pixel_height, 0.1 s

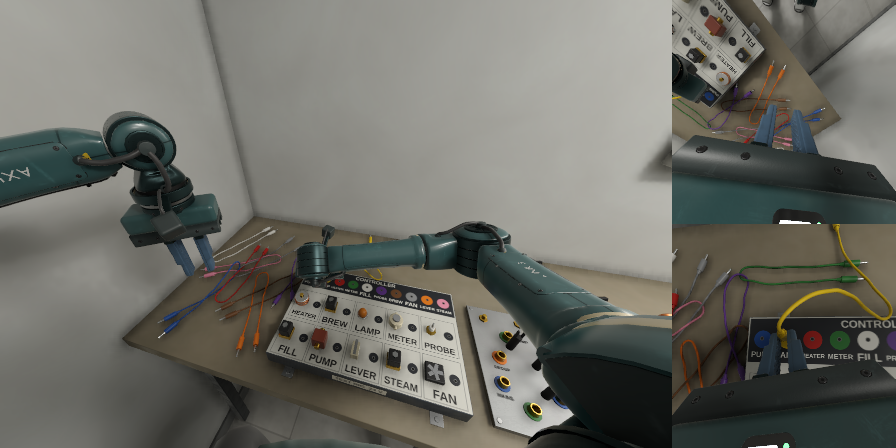R -31 465 442, 6 79 61, 100 -3 -6, 11. L -238 278 282, 0 100 0, -94 0 -34, 22. Base. Head -20 34. Camera 536, 0 56 83, 100 0 0

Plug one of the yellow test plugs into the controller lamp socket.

R324272068500499501489 L198264257500500500500 B500500500 E500500
